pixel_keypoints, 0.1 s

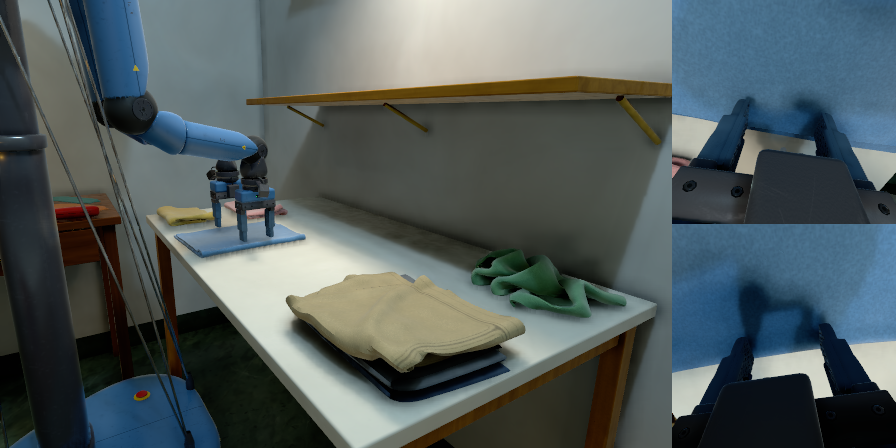R -213 27 1165, 0 97 24, 81 -14 57, 66. L -320 -10 1309, 0 97 24, -81 14 -57, 66. Base. Camera 350, 0 -97 -25

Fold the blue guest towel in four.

R418449500 L392436500 B500500500
